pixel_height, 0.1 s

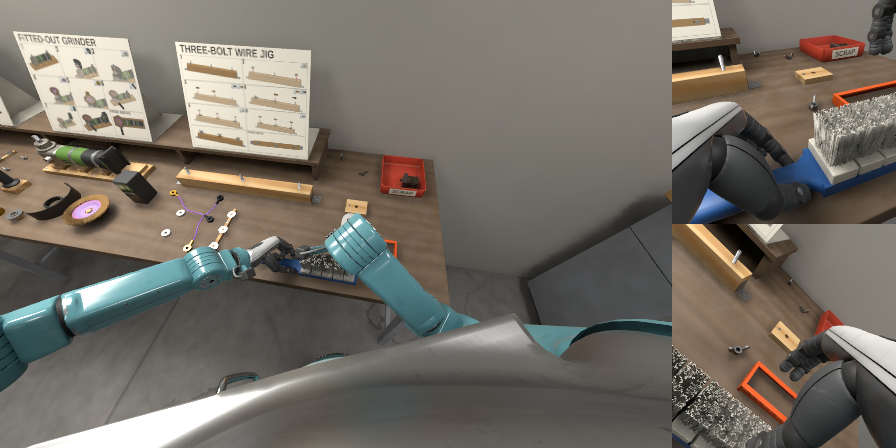R 31 475 272, 0 100 0, 17 0 99, 76, tips 15 2 124, 21 93 126, 4 92 125. L -120 570 275, 61 79 -10, -18 1 -98, 11, tips 17 -27 124, 16 -63 125, 7 -45 62. Base. Head -13 54. Camera 583, 0 81 58, 100 0 0

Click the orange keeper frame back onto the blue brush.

R362235107500501500501t500500500i500500500m500501500 L292264004499500501489t502460481i507538479m500500500 B500500500
